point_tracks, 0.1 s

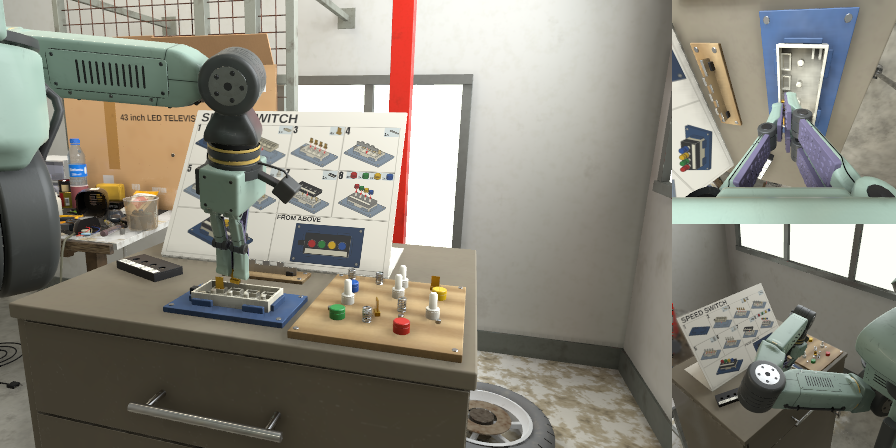R -140 55 656, -9 89 45, -28 41 -87, 1. Base. Camera 246, 1 -98 -22
0: (233.0, 181.7, 0.602)
1: (237.0, 259.2, 0.665)
2: (230.0, 266.4, 0.647)
base: (0.000, 0.000, 0.000)

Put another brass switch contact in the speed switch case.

0: (233.0, 184.0, 0.603)
1: (237.0, 261.4, 0.665)
2: (230.2, 268.4, 0.648)
